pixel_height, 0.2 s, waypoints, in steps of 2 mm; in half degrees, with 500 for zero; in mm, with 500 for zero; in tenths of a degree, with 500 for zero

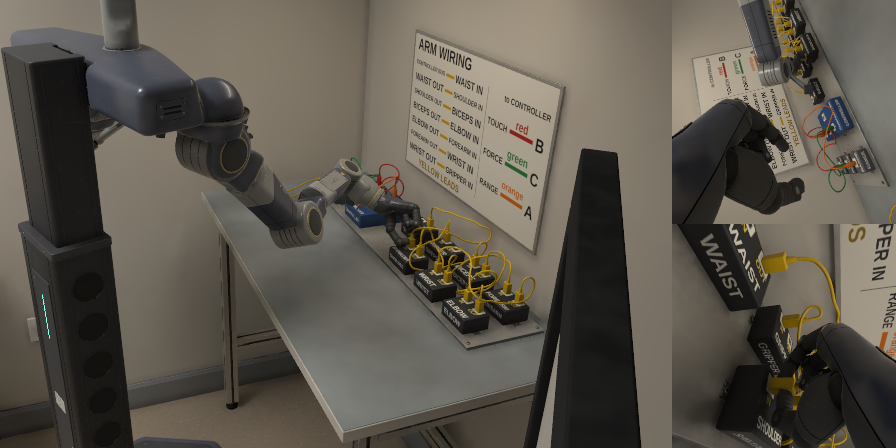R 216 784 1533, 34 75 -56, 93 -17 33, 2, tips 14 34 106, 19 57 109, 7 44 65, -10 42 57, -22 41 52. L -221 585 1749, 63 53 57, -68 0 74, 20, tips 15 -23 124, 15 -71 126, 6 -44 74, -10 -41 66, -21 -39 60. Base. Camera 1637, 1 43 90, 100 -3 0

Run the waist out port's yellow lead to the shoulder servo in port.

R412240431500499502519t502486500i497518498m500498508r500498506l501498507 L241132527500500500501t500500500i500500500m500500500r500500500l500500500 B500500500
